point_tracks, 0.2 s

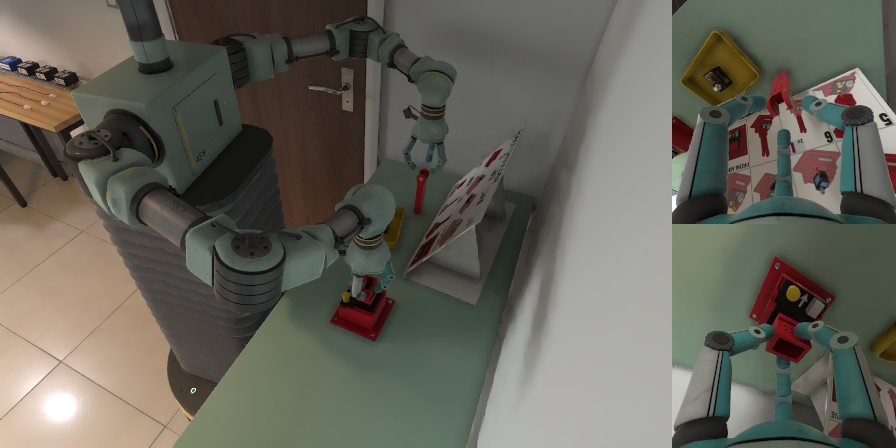R 67 140 939, 3 73 69, 46 -62 64, 30, tips 0 -22 146, 20 11 147, -21 11 147. L 245 -165 1166, 3 73 68, 45 -62 64, 47, tips 0 32 147, 27 -16 147, -27 -16 146. Base. Camera 860, -3 -73 -69
0: (366.6, 249.2, 0.856)
1: (360.5, 294.6, 0.923)
2: (369.9, 278.5, 0.954)
3: (0.000, -0.022, 0.146)
4: (0.020, 0.011, 0.147)
5: (-0.021, 0.011, 0.147)
10: (429.8, 123.9, 1.084)
11: (428.1, 156.5, 1.188)
12: (420.5, 169.4, 1.145)
13: (0.000, 0.032, 0.147)
14: (0.027, -0.016, 0.147)
15: (-0.027, -0.016, 0.146)
base: (0.000, 0.000, 0.000)

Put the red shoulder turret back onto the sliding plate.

0: (367.1, 250.7, 0.859)
1: (363.0, 293.2, 0.931)
2: (369.5, 281.9, 0.953)
3: (0.000, -0.017, 0.144)
4: (0.006, 0.007, 0.141)
5: (-0.008, 0.007, 0.142)
10: (429.8, 123.9, 1.084)
11: (428.0, 156.5, 1.188)
12: (420.5, 169.4, 1.145)
14: (0.027, -0.015, 0.147)
